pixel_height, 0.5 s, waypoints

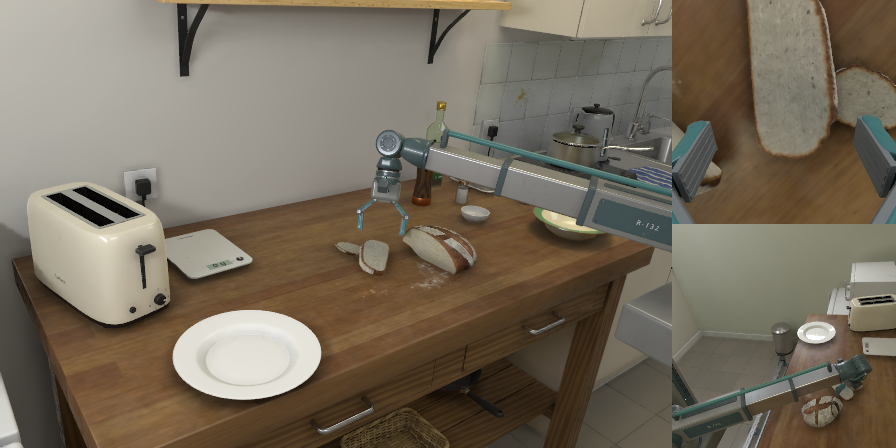R 156 626 1381, -6 94 -33, -99 0 17, 96. Base. Camera 684, 3 40 91, 100 -6 0

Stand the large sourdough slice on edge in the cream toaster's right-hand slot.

R373258012500499500462
